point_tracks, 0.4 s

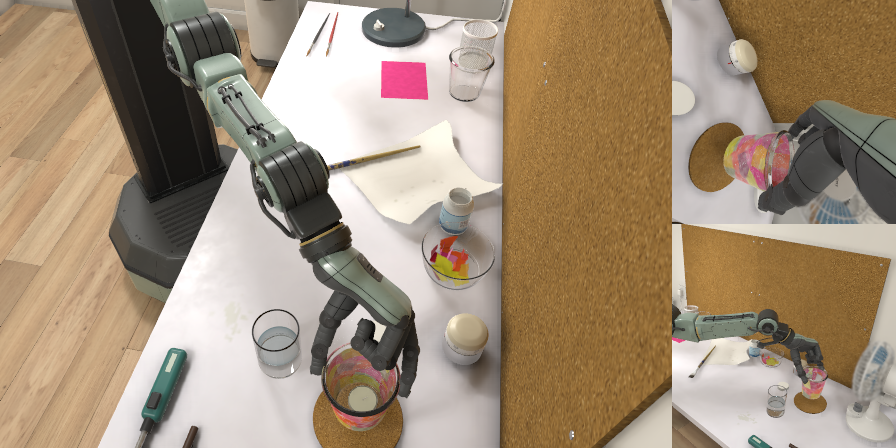R 34 189 691, -17 97 18, 97 20 -16, 64, tips 21 -1 149, 19 111 150, 8 54 76, -14 51 68. Camera 786, 1 -64 -77
0: (378.7, 282.2, 0.669)
1: (329.6, 364.5, 0.698)
2: (394.2, 380.3, 0.684)
3: (0.021, -0.001, 0.149)
4: (0.019, 0.111, 0.150)
5: (0.008, 0.054, 0.076)
6: (-0.014, 0.051, 0.068)

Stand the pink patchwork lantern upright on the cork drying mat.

0: (378.0, 288.3, 0.680)
1: (335.4, 370.4, 0.708)
2: (387.3, 383.3, 0.697)
3: (0.019, 0.023, 0.149)
4: (0.021, 0.088, 0.151)
5: (0.008, 0.053, 0.077)
